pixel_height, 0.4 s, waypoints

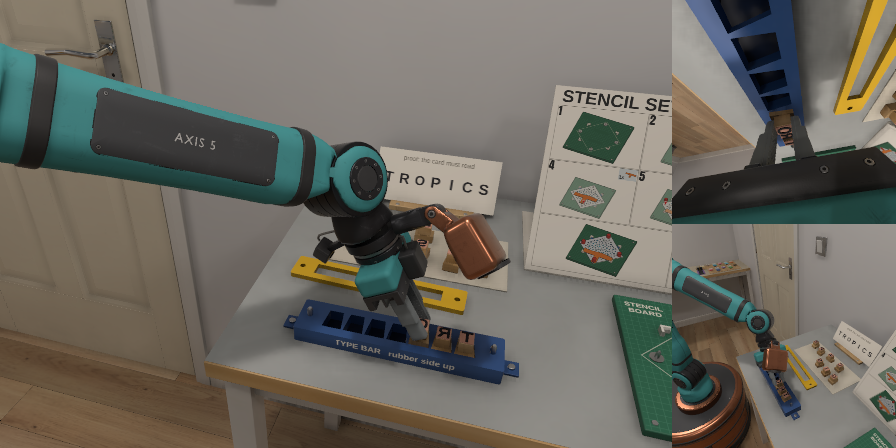R 116 493 522, 47 87 -13, 27 0 96, 21. Camera 542, 1 54 84, 100 -2 0

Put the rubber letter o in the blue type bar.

R417326041500500500480
